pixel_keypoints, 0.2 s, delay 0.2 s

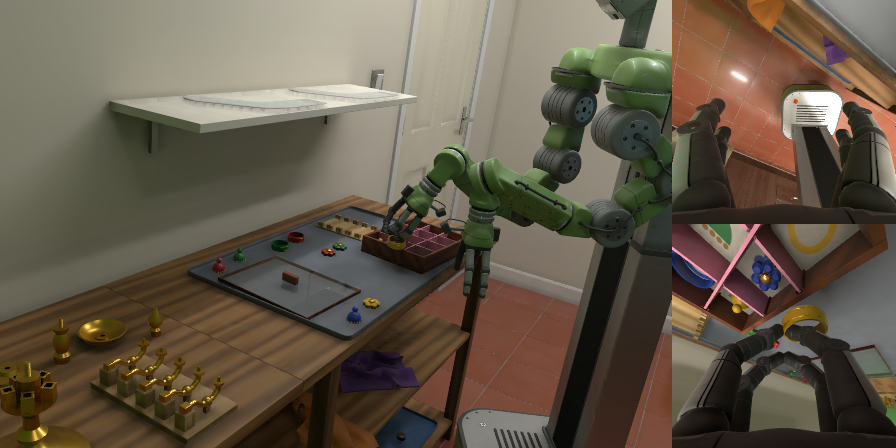R 153 20 1695, -60 73 31, 14 48 -86, 0, tips 18 -6 147, 18 8 147, -18 5 146, -18 -6 145. L 321 131 1477, -11 94 33, 4 -32 94, 126, tips 18 74 147, 18 -74 147, -18 -74 147, -18 74 147. Base. Camera 657, 11 -94 -33

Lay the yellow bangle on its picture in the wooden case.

R606464502576508506579516502t500511495i500482491m500486493r500513494 L640510500627562500636599500 B500500500
